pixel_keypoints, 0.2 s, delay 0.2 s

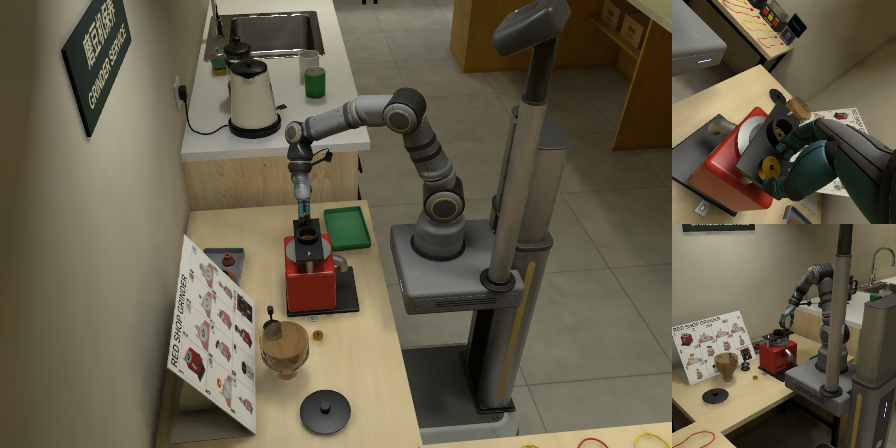R -83 -25 1678, 1 78 63, -2 63 -78, 33, tips 12 16 105, 20 62 105, 5 62 105. Base. Camera 1252, -1 -78 -62

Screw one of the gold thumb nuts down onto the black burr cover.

R467432503460482497479492507t500500500m500500500 B500500500
